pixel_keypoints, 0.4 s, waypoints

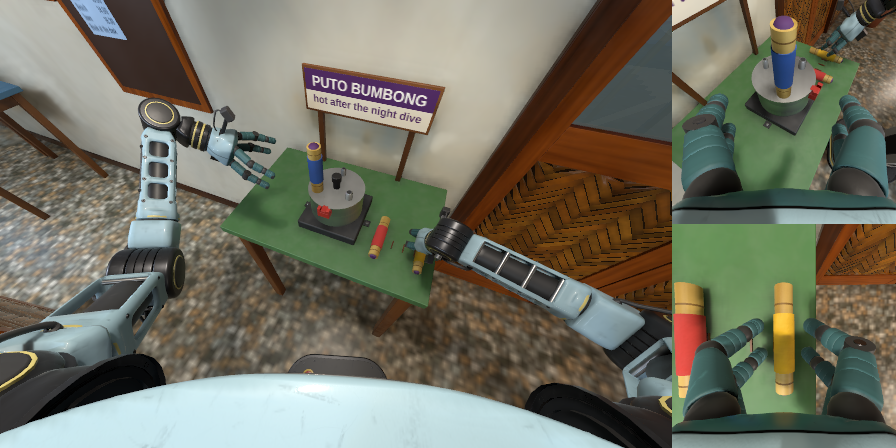R 262 61 656, 18 14 97, 93 31 -22, 40, tips 19 -28 131, 19 28 131, -19 28 131, -19 -28 131. L -174 -160 571, 83 22 52, 14 81 -56, 112, tips 18 66 131, 19 -66 131, -19 -66 131, -19 66 131. Camera 628, 0 -57 -82

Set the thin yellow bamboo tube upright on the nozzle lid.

R595530546576527538595538538t500500500i500500500m500500499r500500500 L380377500t500500500i500500500m500500500r500500500
